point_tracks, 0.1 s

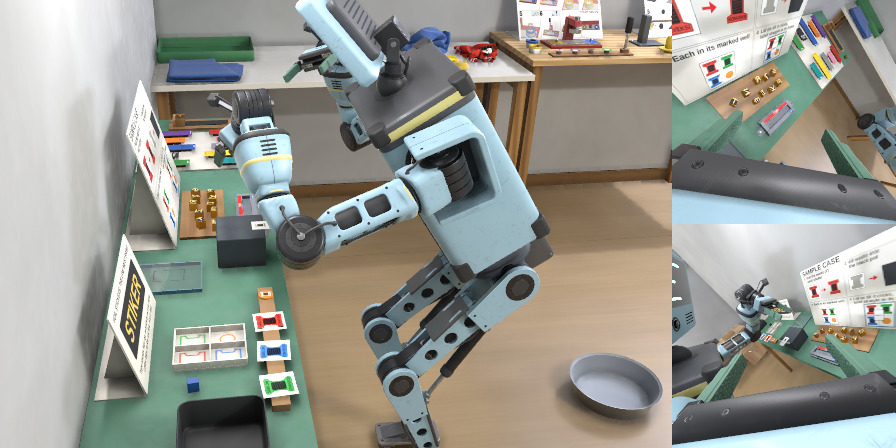R -82 -403 1990, -42 59 -69, -81 10 58, 110. L -229 -180 1745, -26 31 91, 68 -61 40, 110. Base. Camera 1672, 2 -89 -46
0: (323.6, 52.3, 2.072)
1: (323.7, 66.5, 1.952)
2: (285.3, 76.9, 2.027)
10: (244.4, 123.6, 1.636)
11: (256.9, 130.5, 1.772)
12: (215.9, 162.0, 1.719)
base: (0.000, 0.000, 0.000)

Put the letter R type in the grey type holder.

0: (323.6, 52.4, 2.073)
1: (323.7, 66.5, 1.952)
2: (285.3, 76.9, 2.027)
10: (246.5, 124.6, 1.698)
11: (253.4, 137.1, 1.834)
12: (220.5, 169.6, 1.764)
